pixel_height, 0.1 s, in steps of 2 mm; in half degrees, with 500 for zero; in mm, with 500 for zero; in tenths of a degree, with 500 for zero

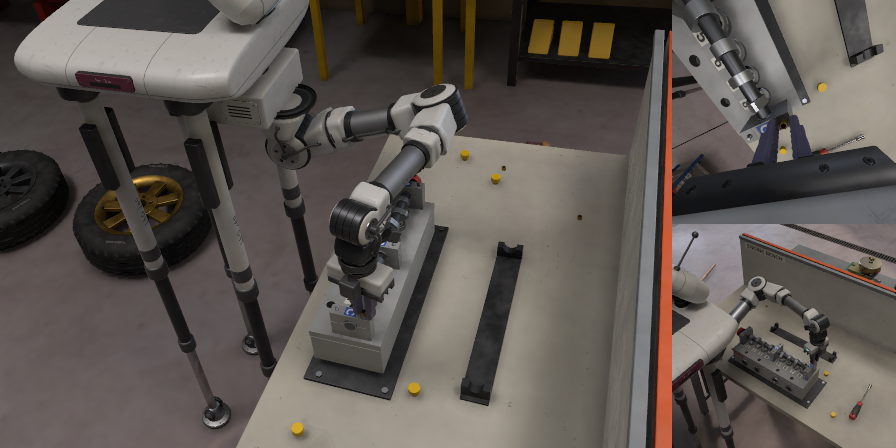R -55 983 824, 0 100 1, 84 1 -55, 17. Base. Camera 1997, -7 68 73, 99 11 0

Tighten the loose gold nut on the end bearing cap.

R363308508499445499500 B500500500
